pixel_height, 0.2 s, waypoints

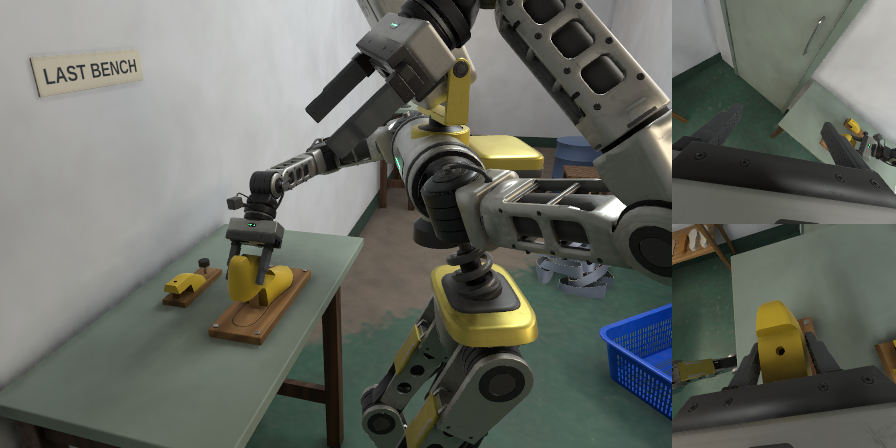R -200 481 889, -19 76 -62, -96 0 30, 58. L -9 91 482, -74 66 -9, -20 -9 98, 110. Base. Camera 592, -1 38 92, 100 2 0

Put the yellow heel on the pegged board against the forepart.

R245279105500500500490 L329122502 B500500500
